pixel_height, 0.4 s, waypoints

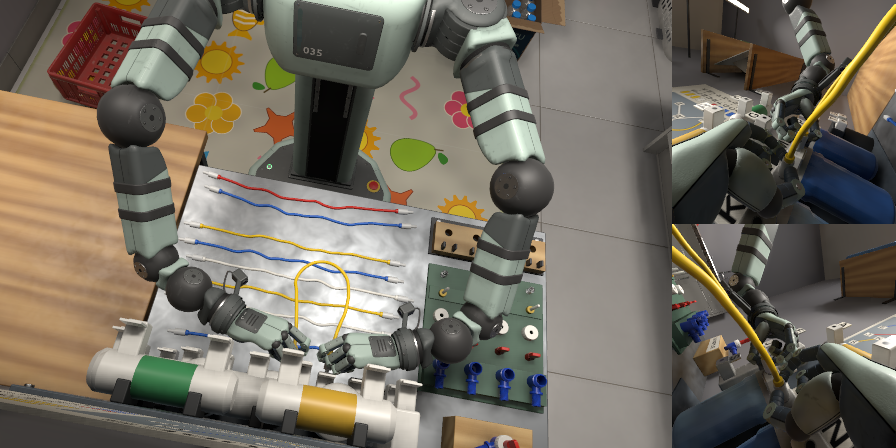R 13 791 105, 55 63 -55, 69 -71 -12, 2, tips 15 28 90, 19 48 91, 5 38 52, -8 37 47. L 60 790 97, -71 63 -32, 69 72 -12, 3, tips 15 -28 90, 16 -48 92, 5 -38 52, -9 -37 46. Base. Camera 956, 9 91 40, 100 -10 0

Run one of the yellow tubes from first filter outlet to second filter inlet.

R296358166500500500503t500498500i497502500m500500501r500500499 L324363166500500500502t500502500i499498500m500500500r500500500 B500500500
